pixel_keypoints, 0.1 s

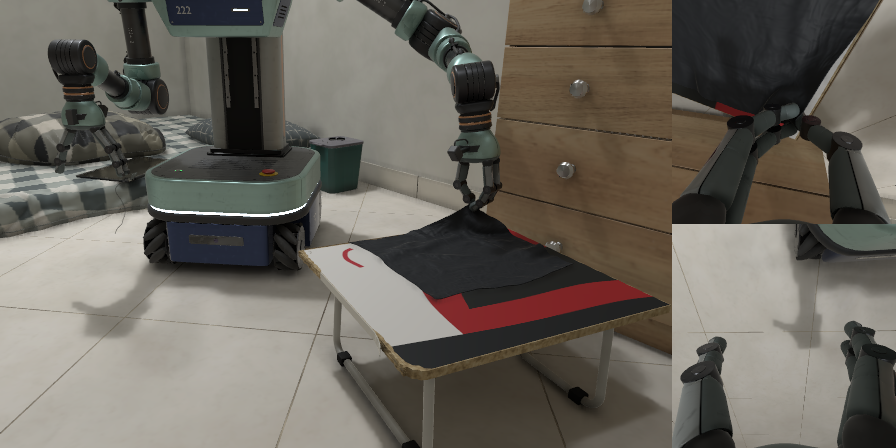R -544 -124 1115, -1 94 33, 99 4 -10, 126, tips 0 -75 146, 12 74 147, -12 74 147. L 283 -38 985, 14 95 28, -63 -13 76, 0, tips 0 16 146, 12 8 141, -12 8 142. Camera 559, 0 -94 -34

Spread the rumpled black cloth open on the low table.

R247334500225414500287417500 L630380526634471511645471505t500487494i500499501m500500501
